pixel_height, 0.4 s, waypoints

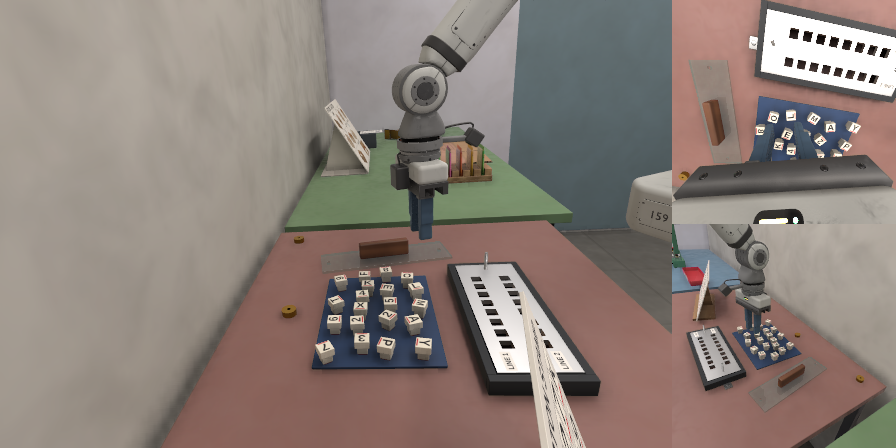R 121 263 617, 1 100 1, 17 1 -98, 28. Base. Camera 397, -3 37 93, 100 9 0

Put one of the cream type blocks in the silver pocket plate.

R413253091500501501500 B500500500
